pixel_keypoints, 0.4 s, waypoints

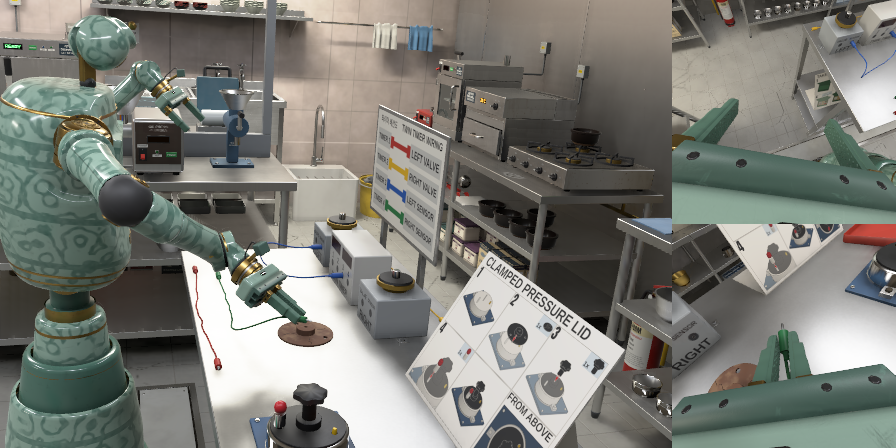R -81 186 1463, 76 62 -20, -43 25 -87, 13. L -453 -322 2263, 68 71 15, -23 40 -89, 110. Base. Camera 708, 7 -95 -29

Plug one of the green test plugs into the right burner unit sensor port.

R439576519486616545486622552 L330306500 B500500500
